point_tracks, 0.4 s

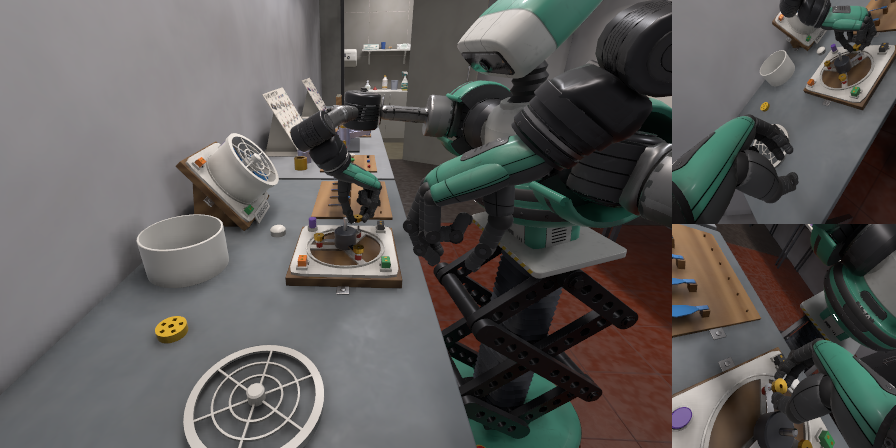R 47 -17 744, 1 90 43, 89 -21 41, 13, tips 15 33 124, 23 63 125, 6 60 125, -10 42 56, -22 42 51. L 127 32 364, 2 90 44, 87 20 -44, 24, tips 15 -27 124, 24 -67 125, 6 -66 125, -10 -41 66, -21 -39 60. Camera 1237, -1 -90 -43
0: (357.2, 161.8, 0.692)
1: (349.7, 216.8, 0.737)
2: (362.7, 213.8, 0.751)
3: (0.015, 0.033, 0.124)
4: (0.023, 0.063, 0.125)
5: (0.006, 0.060, 0.125)
6: (-0.010, 0.042, 0.056)
7: (-0.022, 0.042, 0.051)
10: (471.0, 141.0, 0.311)
11: (474.9, 258.1, 0.354)
12: (432.7, 248.2, 0.374)
13: (0.015, -0.027, 0.124)
14: (0.024, -0.067, 0.125)
15: (0.006, -0.066, 0.125)
16: (-0.010, -0.041, 0.066)
17: (-0.021, -0.039, 0.060)

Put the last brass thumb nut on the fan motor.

0: (357.2, 164.4, 0.695)
1: (352.3, 218.5, 0.743)
2: (360.3, 216.6, 0.751)
3: (0.015, 0.048, 0.120)
4: (0.022, 0.055, 0.123)
5: (0.006, 0.053, 0.122)
7: (-0.022, 0.042, 0.050)
10: (470.8, 140.3, 0.311)
11: (474.8, 257.5, 0.354)
12: (432.4, 247.6, 0.374)
15: (0.006, -0.067, 0.125)
